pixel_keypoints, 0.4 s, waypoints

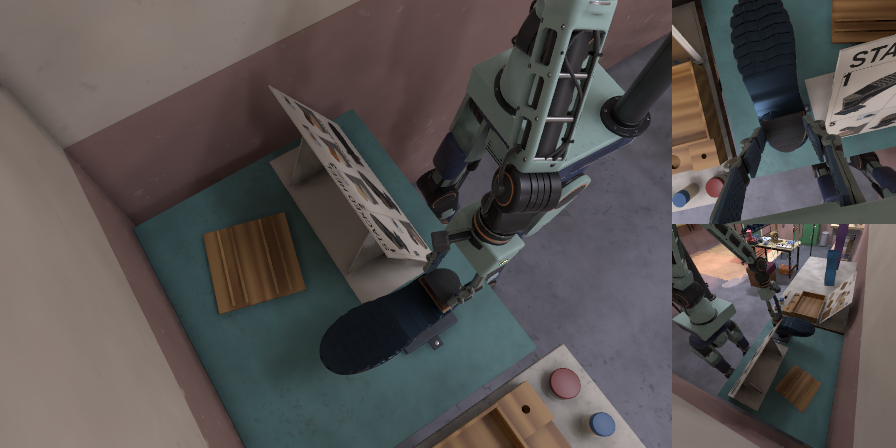R 190 98 943, -21 52 83, -53 -77 35, 59. Base. Camera 1130, -3 -39 -92

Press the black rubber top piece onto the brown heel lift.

R635534502619607504595559500 B500500500
